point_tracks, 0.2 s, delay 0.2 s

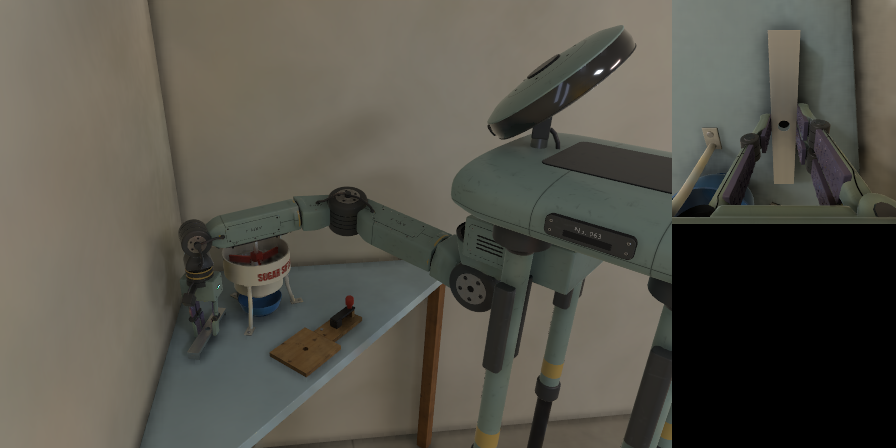R -318 253 1282, 1 90 43, -99 -6 15, 27. Base. Camera 800, -1 -90 -43
0: (200.5, 284.3, 1.231)
1: (215.4, 326.6, 1.279)
2: (197.1, 324.9, 1.286)
base: (0.000, 0.000, 0.000)

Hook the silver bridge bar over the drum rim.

0: (200.1, 281.4, 1.227)
1: (209.7, 323.4, 1.277)
2: (202.0, 322.7, 1.280)
